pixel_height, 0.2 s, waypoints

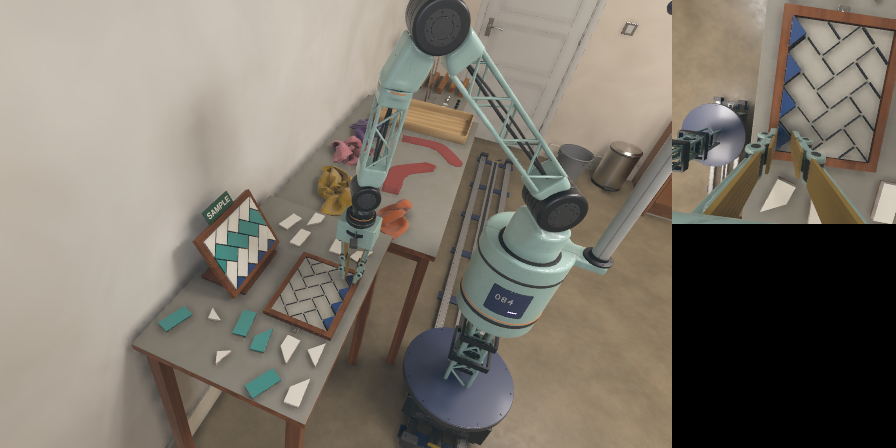R 152 1038 973, 0 100 0, -93 0 38, 27. Base. Camera 1084, 6 65 76, 100 -10 0

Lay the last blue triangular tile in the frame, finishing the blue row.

R350273043500500500494 B500500500
